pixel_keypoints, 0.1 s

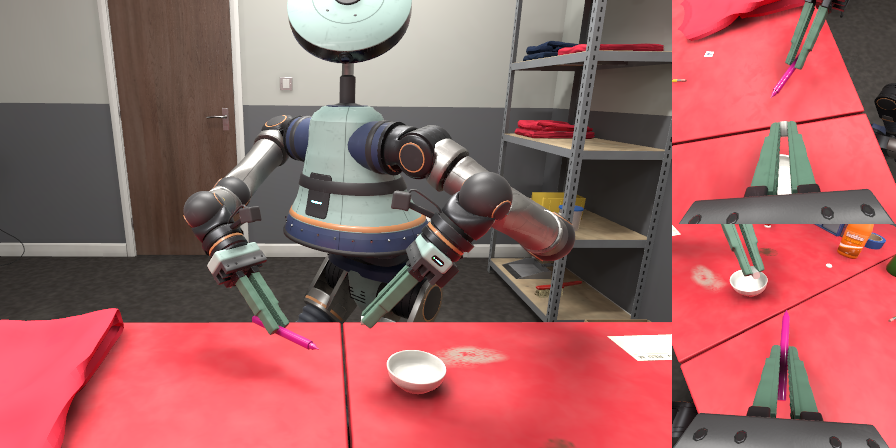R -92 152 702, 57 76 -31, -64 17 -75, 10. L 51 131 658, -65 73 21, 5 -23 97, 9. Camera 405, 1 -96 -27

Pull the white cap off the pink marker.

R406570501448660492437667503 L604547513548637492550646506
